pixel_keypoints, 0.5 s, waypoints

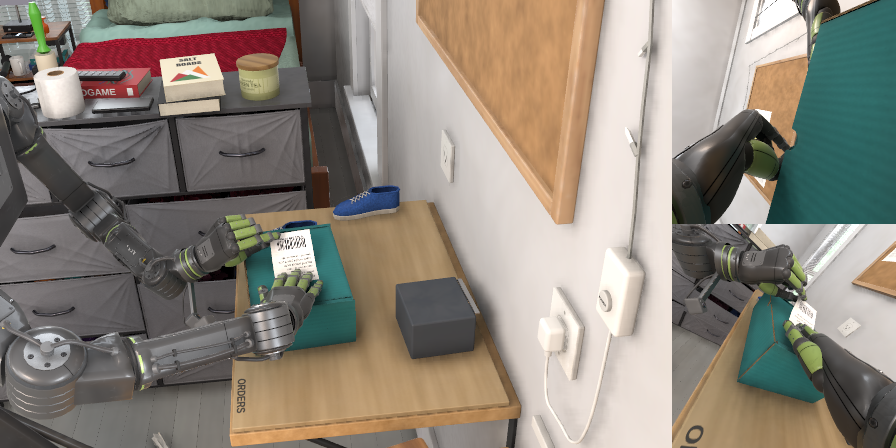R -83 183 1250, 11 61 78, 6 -79 61, 31, tips 56 104 75, 27 144 96, 5 155 100, -18 146 97, -40 122 86. L -115 24 1332, 91 -26 31, -20 39 90, 0, tips 15 -36 124, 17 -52 125, 7 -44 67, -10 -42 60, -22 -40 54. Base. Camera 836, -4 -86 -51

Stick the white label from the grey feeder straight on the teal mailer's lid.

R440604502449679502452644500t500500500i500498503m500495505r499498502l499501498 L372536507433516515436503499t499520500i498486500m500500504r500502505l501501505 B500500500
